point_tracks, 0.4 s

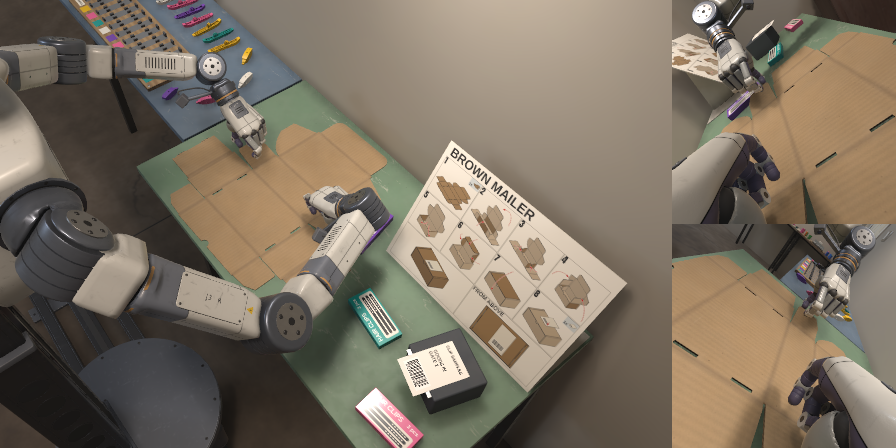R -34 -3 1386, -10 47 88, -61 -72 32, 29, tips 17 15 107, 16 76 107, 6 44 74, -10 40 66, -21 39 59. L -219 -179 1515, 12 68 73, -66 -49 56, 30, tips 17 -15 108, 16 -77 107, 6 -43 74, -10 -40 66, -21 -39 59. Base. Camera 1927, 0 -59 -81
0: (324.6, 195.2, 1.281)
1: (326.9, 229.7, 1.378)
2: (314.0, 214.1, 1.394)
3: (0.017, 0.015, 0.107)
4: (0.016, 0.076, 0.107)
5: (0.006, 0.044, 0.074)
6: (-0.010, 0.040, 0.066)
7: (-0.021, 0.039, 0.059)
10: (236.6, 113.4, 1.428)
11: (242.2, 147.8, 1.529)
12: (253.7, 156.2, 1.501)
13: (0.017, -0.015, 0.108)
14: (0.016, -0.077, 0.107)
15: (0.006, -0.043, 0.074)
16: (-0.010, -0.040, 0.066)
17: (-0.021, -0.039, 0.059)
base: (0.000, 0.000, 0.000)

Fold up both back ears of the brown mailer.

0: (315.2, 178.9, 1.274)
1: (317.0, 213.6, 1.372)
2: (305.5, 199.9, 1.386)
3: (0.015, 0.020, 0.104)
6: (-0.010, 0.040, 0.067)
10: (243.0, 112.5, 1.392)
11: (249.0, 148.5, 1.491)
12: (259.6, 156.1, 1.466)
13: (0.016, -0.021, 0.105)
16: (-0.010, -0.041, 0.066)
